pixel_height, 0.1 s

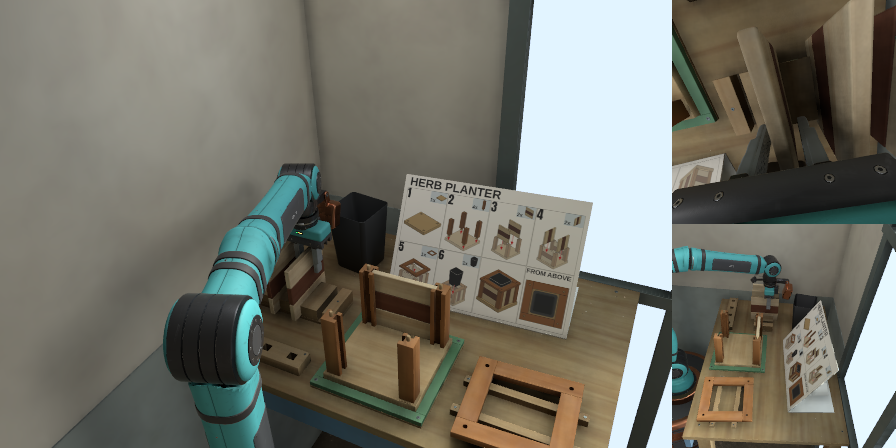R -128 848 1151, 0 100 0, -87 0 48, 34. Camera 958, -4 54 84, 100 8 0

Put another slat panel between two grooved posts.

R309264110500500500466
